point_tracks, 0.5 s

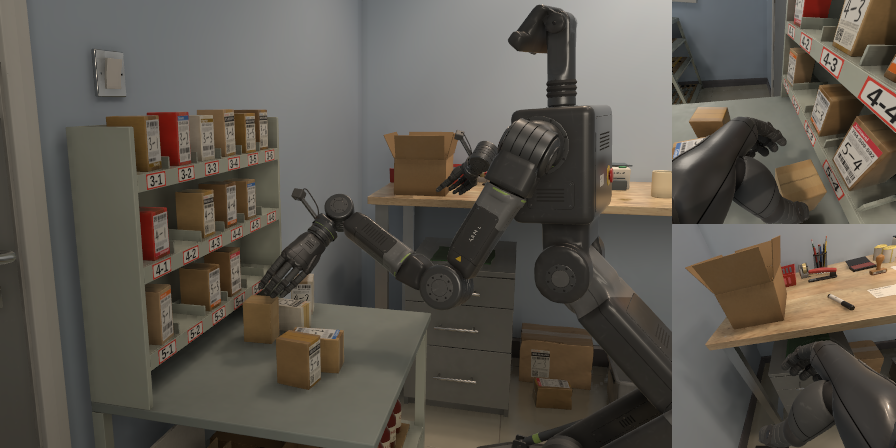R 358 -122 2016, -65 56 51, 51 -17 84, 75, tips 15 2 125, 21 92 125, 4 92 125, -13 92 121, -28 94 108. L -146 127 1393, -62 73 30, 23 -20 95, 76, tips 15 -1 124, 21 -92 125, 4 -92 125, -12 -93 122, -28 -94 108. Base. Camera 1237, -1 -98 -19
0: (472.1, 163.5, 1.954)
1: (438.7, 187.6, 1.976)
2: (449.3, 184.1, 2.055)
3: (0.015, 0.002, 0.125)
4: (0.021, 0.092, 0.125)
5: (0.004, 0.092, 0.125)
6: (-0.013, 0.092, 0.121)
7: (-0.028, 0.094, 0.108)
10: (302.6, 240.8, 1.357)
11: (277.6, 273.2, 1.439)
12: (263.6, 285.2, 1.347)
13: (0.015, -0.001, 0.124)
14: (0.021, -0.092, 0.125)
15: (0.004, -0.092, 0.125)
16: (-0.012, -0.093, 0.122)
17: (-0.028, -0.094, 0.108)
base: (0.000, 0.000, 0.000)

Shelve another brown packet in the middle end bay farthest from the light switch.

0: (472.1, 163.5, 1.954)
1: (438.7, 187.6, 1.975)
2: (449.4, 184.1, 2.056)
3: (0.015, 0.001, 0.125)
6: (-0.013, 0.093, 0.121)
7: (-0.028, 0.094, 0.107)
10: (294.0, 271.6, 1.375)
11: (269.8, 301.8, 1.457)
12: (255.5, 315.6, 1.366)
